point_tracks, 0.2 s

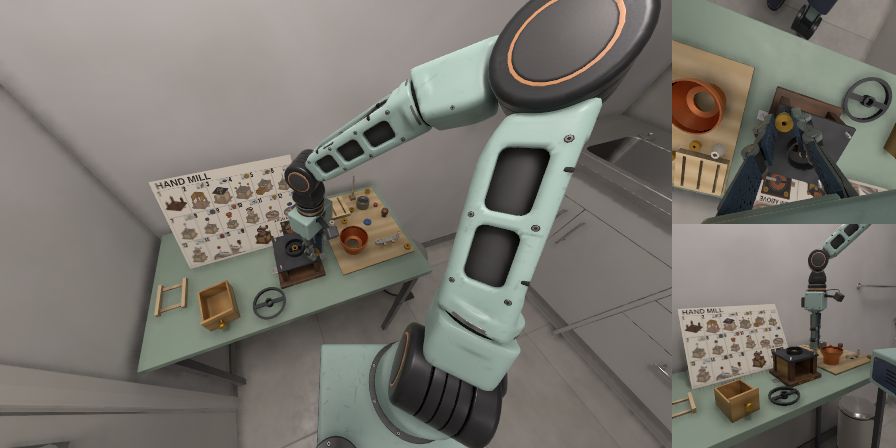R -60 76 655, -1 64 77, -59 62 -51, 23. Base. Camera 690, 0 -64 -77
0: (311.5, 223.0, 0.562)
1: (319.1, 244.2, 0.666)
2: (309.7, 254.1, 0.644)
base: (0.000, 0.000, 0.000)

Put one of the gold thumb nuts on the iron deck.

0: (312.0, 225.1, 0.567)
1: (317.5, 248.3, 0.665)
2: (313.1, 253.1, 0.655)
